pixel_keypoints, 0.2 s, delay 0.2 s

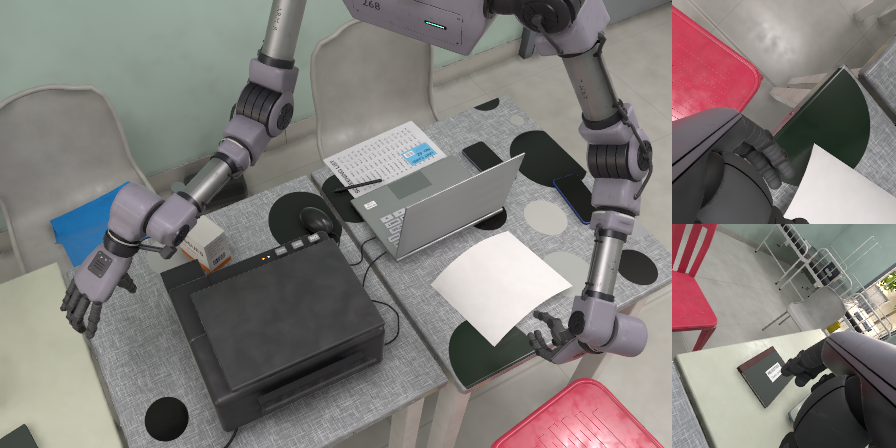R -425 159 1313, -16 60 78, -55 60 -58, 96, tips 15 -12 123, 26 105 124, 5 106 125, -16 106 122, -40 102 103. L 420 214 1461, -40 -42 82, 0 -89 -45, 35, tips 15 -22 125, 23 -72 125, 5 -72 125, -11 -40 66, -27 -37 60. Base. Camera 1398, -2 -62 -78

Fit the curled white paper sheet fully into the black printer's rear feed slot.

R268573500296595500251656500 L758688534713627522712656525t500500500i500500500m500501500r500500500l500500500 B500500500
